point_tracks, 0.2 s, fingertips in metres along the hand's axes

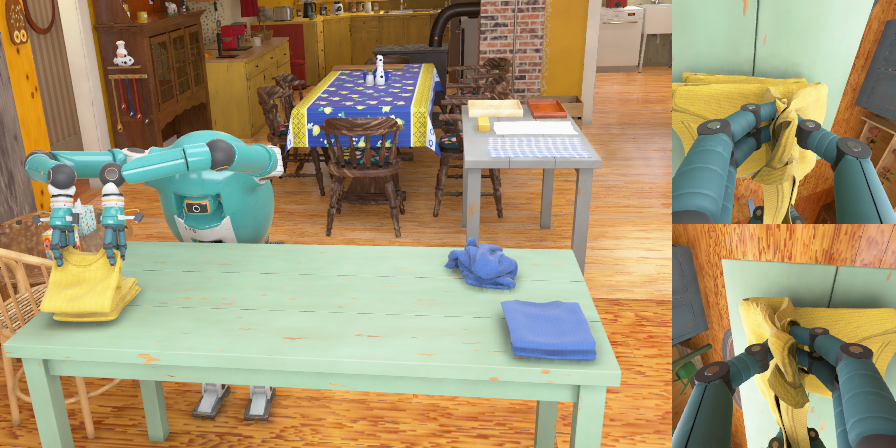R -751 103 1924, 2 100 -6, 4 6 100, 5, tips 0 -11 143, 12 12 145, -12 11 145. L -607 100 1920, 3 100 -6, -5 -6 -100, 2, tips 0 9 143, 12 -10 145, -12 -10 145. Base. Camera 1661, -4 -93 -35
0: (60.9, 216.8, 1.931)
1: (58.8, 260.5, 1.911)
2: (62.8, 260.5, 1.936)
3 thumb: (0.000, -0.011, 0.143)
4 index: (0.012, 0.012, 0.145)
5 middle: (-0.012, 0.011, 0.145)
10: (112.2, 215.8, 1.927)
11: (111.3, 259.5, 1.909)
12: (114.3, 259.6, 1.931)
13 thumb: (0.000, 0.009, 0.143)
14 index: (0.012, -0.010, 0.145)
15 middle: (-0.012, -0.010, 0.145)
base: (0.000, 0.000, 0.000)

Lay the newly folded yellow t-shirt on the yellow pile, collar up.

0: (62.8, 220.2, 1.942)
1: (62.0, 263.8, 1.930)
2: (65.1, 263.4, 1.950)
3 thumb: (0.000, 0.008, 0.134)
4 index: (0.012, -0.003, 0.139)
5 middle: (-0.012, -0.002, 0.139)
10: (113.9, 219.2, 1.938)
11: (114.1, 262.9, 1.927)
12: (116.8, 262.6, 1.947)
13 thumb: (0.000, -0.008, 0.134)
14 index: (0.012, 0.004, 0.139)
15 middle: (-0.012, 0.004, 0.139)
